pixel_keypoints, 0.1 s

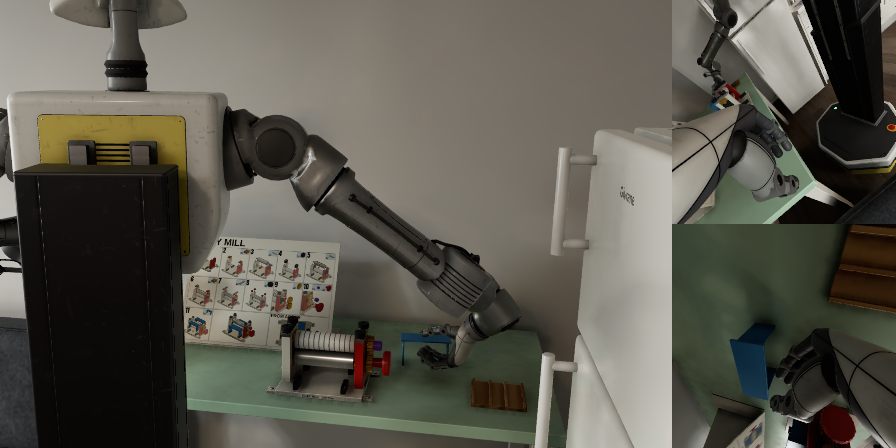R 222 287 1636, -77 -5 64, 7 99 15, 24, tips 15 30 134, 24 71 135, 7 70 135, -11 71 131. L -618 249 1524, -1 98 21, -95 -7 31, 36, tips 14 -25 134, 26 -77 136, 6 -77 135, -11 -43 71. Base. Camera 707, 1 -98 -21

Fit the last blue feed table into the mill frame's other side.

R632691504589668505590689504t500500500i500500500r500500500 L224586500217660500240664499t500500500r500499499 B500500500
